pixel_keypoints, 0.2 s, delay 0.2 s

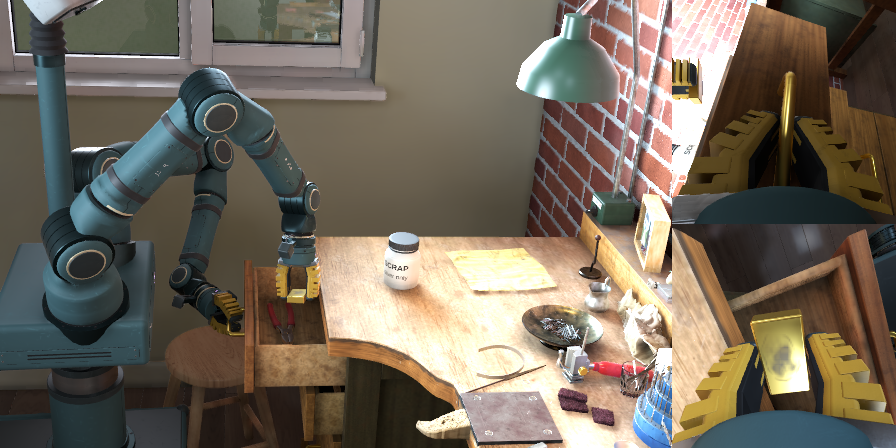R -78 142 1886, -2 99 15, -99 -3 10, 33. L -228 217 2030, 62 41 -66, -18 90 39, 6. Camera 1075, 5 -91 -41

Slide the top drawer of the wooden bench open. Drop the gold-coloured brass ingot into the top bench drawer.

R456577526466661524445662518 L369607500396650499398638500
